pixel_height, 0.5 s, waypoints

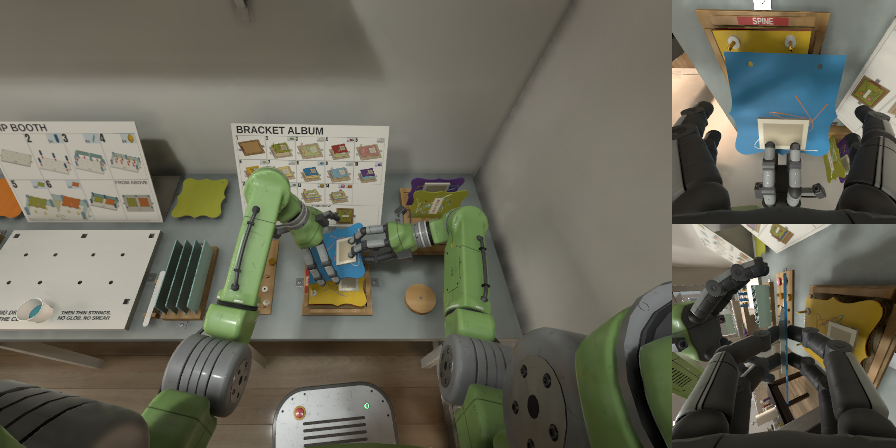R 47 659 354, -90 43 0, 43 90 0, 2, tips 19 -9 146, 18 9 146, -18 9 146, -18 -9 147. L -14 660 356, 44 90 0, 1 0 100, 126, tips 18 84 140, 18 -84 140, -18 -84 141, -18 84 141. Base. Head -5 57. Camera 799, 0 84 54, 100 0 0

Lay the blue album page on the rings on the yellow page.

R354248140500500500498t500520488i500469480m500468480r500532480 L335253113501500498500t500500500i500500500m500500500r500500500 B500500500
